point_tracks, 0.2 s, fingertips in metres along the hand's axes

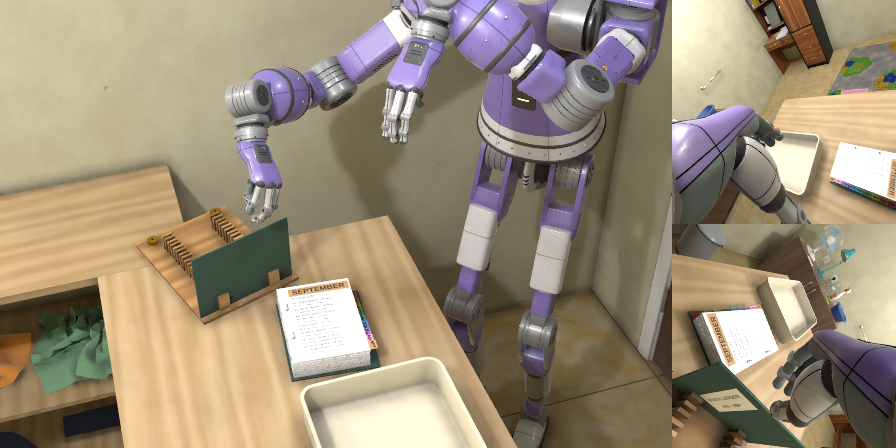R -159 -23 1920, -31 87 39, 57 50 -65, 14, tips 15 32 124, 24 61 125, 6 61 125, -10 40 66. L 117 -182 1675, 3 78 62, 49 -56 67, 96, tips 15 12 123, 21 -106 124, 4 -106 125, -13 -107 122. Base. Camera 1378, -4 -78 -62
0: (271.0, 156.6, 1.873)
1: (249.3, 207.1, 1.931)
2: (258.3, 215.6, 1.909)
3 thumb: (0.015, 0.032, 0.124)
4 index: (0.024, 0.061, 0.125)
5 middle: (0.006, 0.061, 0.125)
6 ring: (-0.010, 0.040, 0.066)
10: (404.4, 54.4, 1.600)
11: (418.1, 100.8, 1.714)
12: (388.3, 133.5, 1.636)
13 thumb: (0.015, 0.012, 0.123)
14 index: (0.021, -0.106, 0.124)
15 middle: (0.004, -0.106, 0.125)
16 ring: (-0.013, -0.107, 0.122)
base: (0.000, 0.000, 0.000)

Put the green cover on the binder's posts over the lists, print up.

0: (271.3, 160.7, 1.879)
1: (249.0, 210.3, 1.939)
2: (259.4, 220.1, 1.913)
3 thumb: (0.015, 0.029, 0.124)
4 index: (0.024, 0.064, 0.125)
5 middle: (0.006, 0.064, 0.125)
6 ring: (-0.010, 0.040, 0.065)
10: (404.4, 54.4, 1.600)
11: (418.0, 100.7, 1.714)
12: (388.3, 133.5, 1.636)
